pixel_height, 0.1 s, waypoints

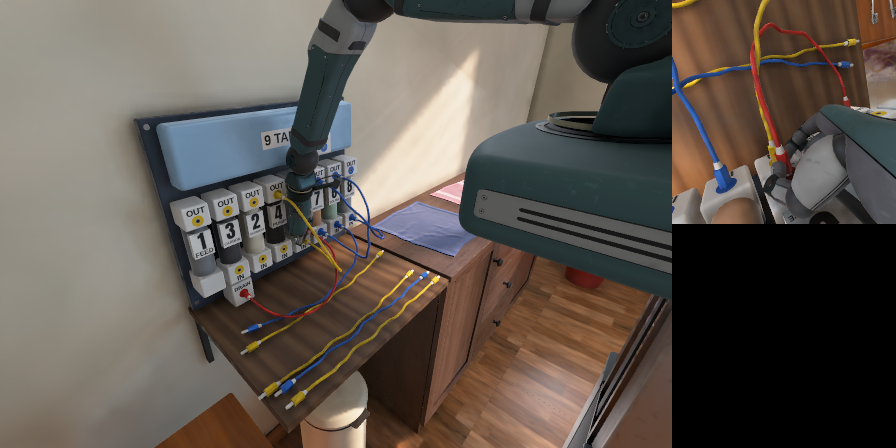R -97 417 783, 5 72 69, -34 66 -67, 1, tips 21 36 106, 18 59 108, 7 45 62. Camera 550, -1 45 89, 100 2 0

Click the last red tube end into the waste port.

R302228136500501501499t501527479i507472477m500500502
